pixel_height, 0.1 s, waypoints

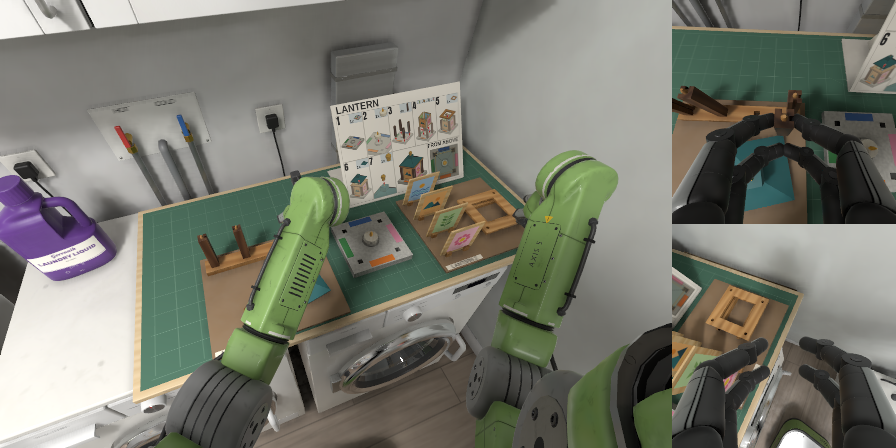R 444 515 450, 40 82 40, 71 0 -71, 34, tips 18 -25 146, 18 25 147, -18 25 147, -18 -25 147. L -80 559 492, -22 81 54, 93 0 37, 13, tips 18 14 145, 18 -15 145, -18 -5 142, -18 5 142. Base. Camera 715, 0 75 66, 100 0 0

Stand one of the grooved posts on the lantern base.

R543223200500499499501t500500500i500501499m500501499r500500501 L341228159500501499487t500477488i500532483m500521487r500479487 B500500500
